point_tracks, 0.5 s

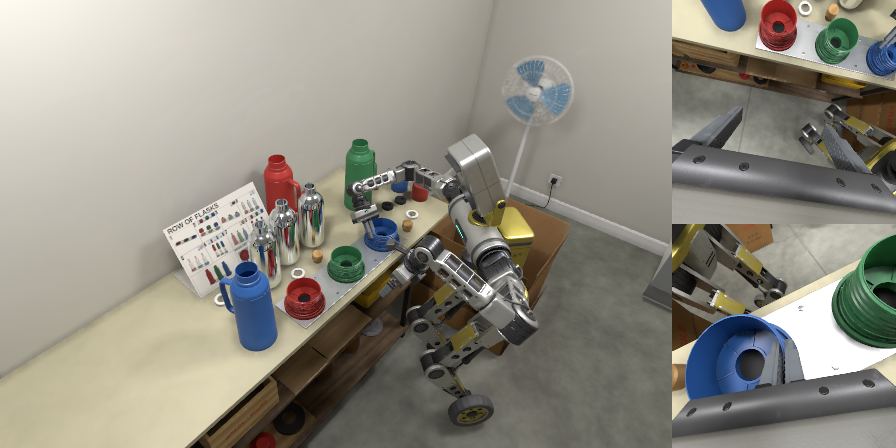R 154 48 1898, 35 93 8, -83 35 -43, 5. L 180 174 1340, -31 51 80, 68 -47 56, 110. Base. Camera 2106, 0 -77 -64
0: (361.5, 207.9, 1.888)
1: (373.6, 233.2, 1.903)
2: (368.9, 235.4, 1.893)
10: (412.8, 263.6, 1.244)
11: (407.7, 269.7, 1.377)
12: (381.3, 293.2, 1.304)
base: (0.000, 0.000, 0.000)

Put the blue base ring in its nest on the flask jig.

0: (361.5, 207.9, 1.888)
1: (375.2, 232.5, 1.907)
2: (367.3, 236.1, 1.889)
10: (412.7, 263.6, 1.244)
11: (407.6, 269.6, 1.376)
12: (381.3, 293.1, 1.304)
